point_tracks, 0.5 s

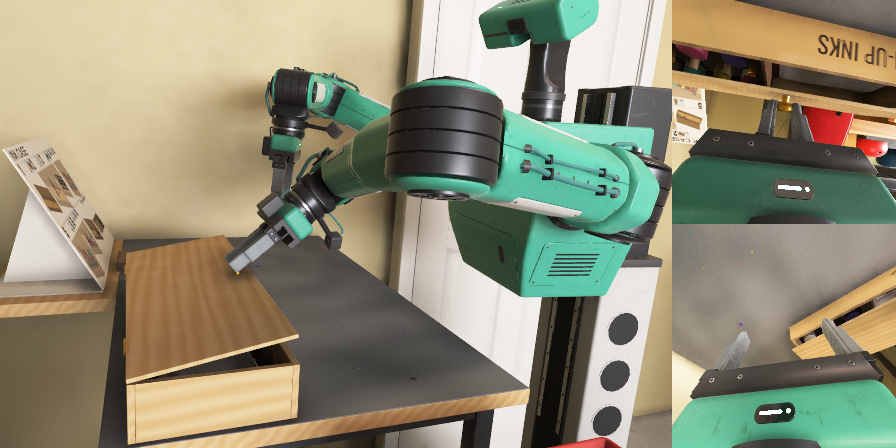R -110 -55 1038, -14 97 19, -4 19 -98, 108. L -155 56 813, -76 63 -15, 35 21 -91, 22. Base. Camera 351, 6 -98 -20
0: (287.1, 134.7, 1.015)
1: (284.1, 191.2, 1.101)
2: (274.6, 200.2, 0.975)
10: (294.7, 210.5, 0.831)
11: (237.6, 262.9, 0.794)
12: (232.8, 255.5, 0.832)
base: (0.000, 0.000, 0.000)

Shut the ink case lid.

0: (287.4, 134.5, 1.014)
1: (284.4, 191.1, 1.101)
2: (274.8, 200.0, 0.975)
10: (297.1, 214.3, 0.833)
11: (239.5, 265.6, 0.796)
12: (234.7, 258.7, 0.831)
